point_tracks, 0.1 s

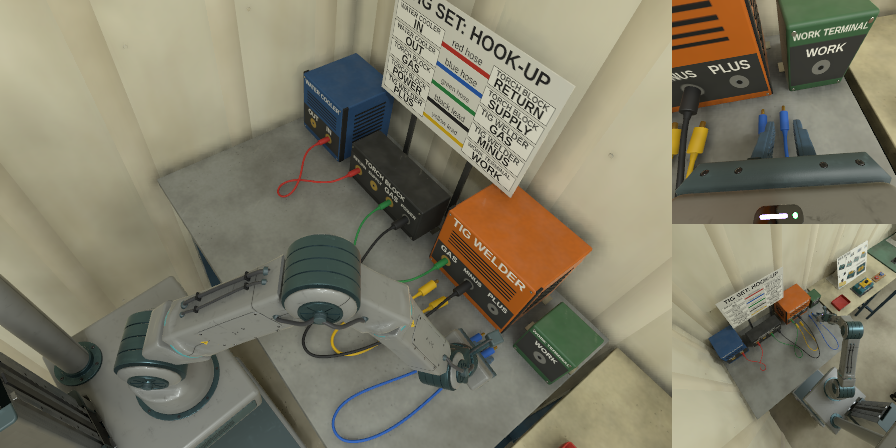R 318 281 981, 59 12 80, 50 73 -48, 26. Base. Camera 1852, 5 -58 -81
0: (461.2, 358.9, 0.885)
1: (474.8, 343.5, 0.992)
2: (488.5, 361.6, 0.970)
base: (0.000, 0.000, 0.000)

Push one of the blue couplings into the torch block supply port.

0: (464.3, 358.0, 0.902)
1: (477.2, 343.2, 1.009)
2: (490.5, 361.2, 0.987)
